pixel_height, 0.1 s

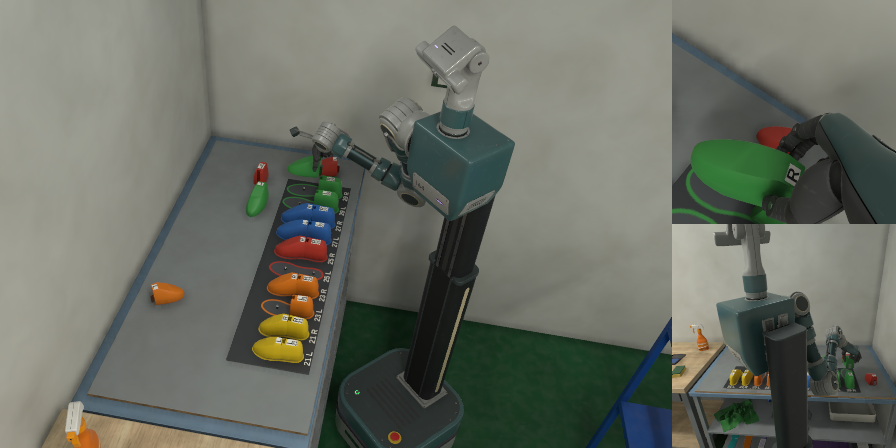R 24 1375 1778, -13 99 2, 14 -1 99, 38, tips 15 20 124, 24 73 126, 6 72 125, -10 43 56, -22 42 51. Base. Camera 1519, 5 68 73, 100 -7 0

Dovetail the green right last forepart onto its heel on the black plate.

R315164136501498501485t504535488i498481495m500482494r500500500l501499501 B500500500
